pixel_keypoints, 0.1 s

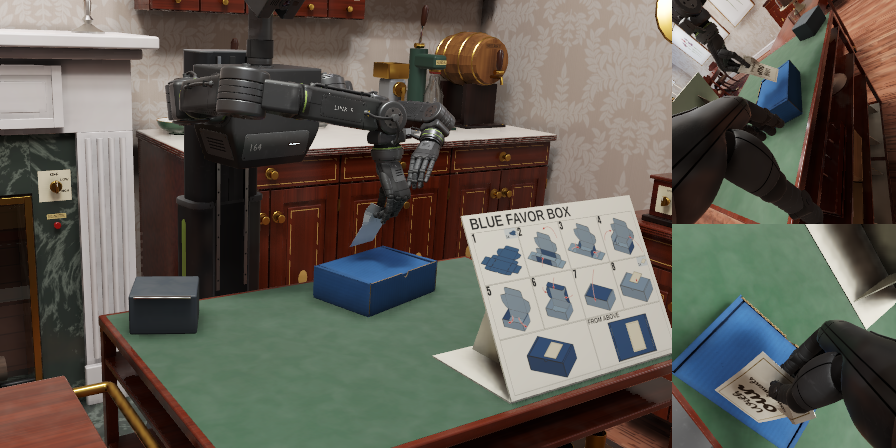R 100 -24 1583, -39 73 56, 64 65 -41, 0, tips 12 33 104, 15 41 105, 3 41 105, -10 39 102, -23 67 92. L 207 -102 1940, -11 99 10, 37 -5 93, 81, tips 13 10 104, 18 -88 105, 3 -89 105, -10 -89 102, -23 -86 87. Base. Camera 556, 4 -97 -26

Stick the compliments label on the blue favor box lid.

R573418505544479505550488505t501513495i501489495m501496498r500500500l500500500 L584370500t500500501i500500500m500501500l500500500 B500500500
